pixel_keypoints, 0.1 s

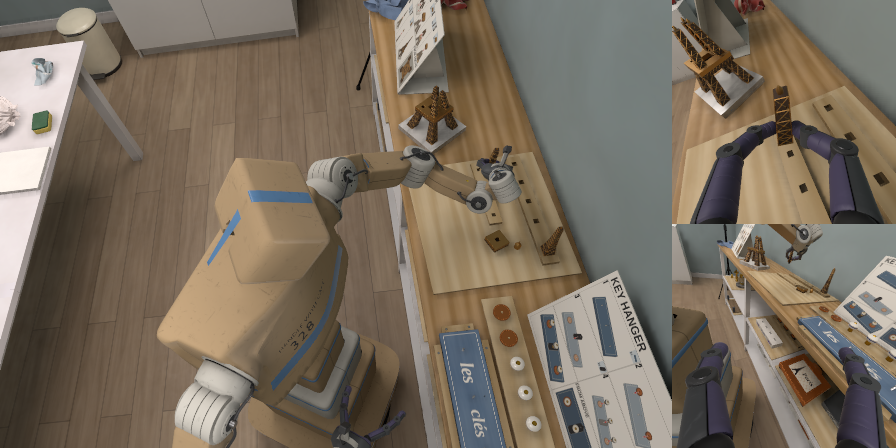R 92 439 1196, 51 -56 65, 85 25 -46, 126, tips 0 -74 146, 0 74 147. L 483 -190 1510, 14 -39 91, 98 20 -7, 11, tips 0 14 145, 0 -14 146. Base. Camera 1381, -9 -50 -86

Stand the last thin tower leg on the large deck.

R512827500511747500563784500 L659413492661399490654396491t500477487i500537477 B500500500
